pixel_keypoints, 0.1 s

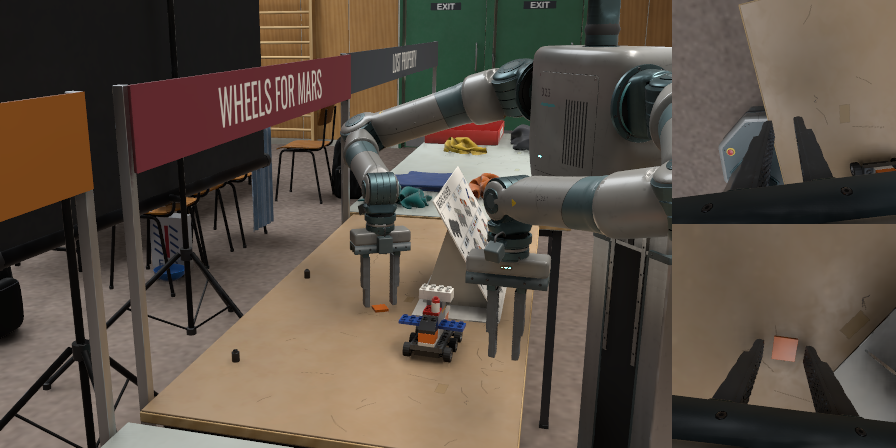R 100 172 1679, 1 97 26, 97 -7 22, 52. L 280 210 1230, 1 97 26, -94 -7 33, 26. Base. Camera 623, -1 -97 -26

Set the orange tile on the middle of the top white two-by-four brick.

R543542502527619502557615502 L669584500 B500500500
